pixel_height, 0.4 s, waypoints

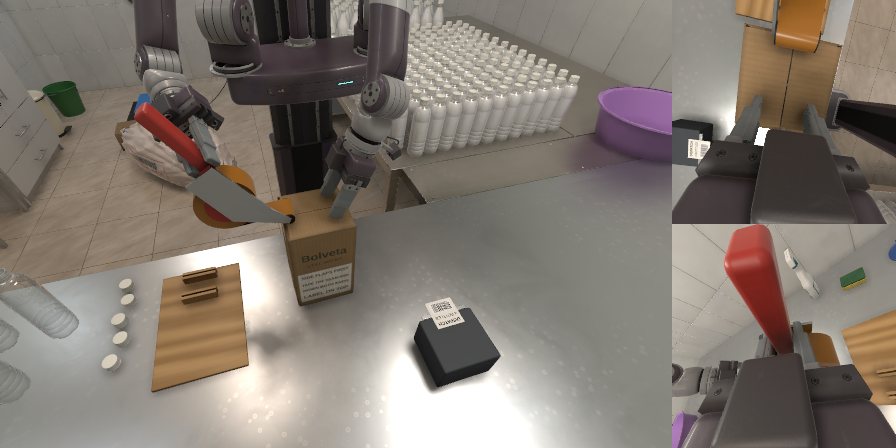R -216 297 433, 47 38 -80, -83 51 -24, 26. L -12 437 502, -41 90 -13, -28 1 96, 60. Base. Camera 690, -1 71 71, 100 1 0

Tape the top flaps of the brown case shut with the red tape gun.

R223155402496500516474 L338191273501500500501 B500500500
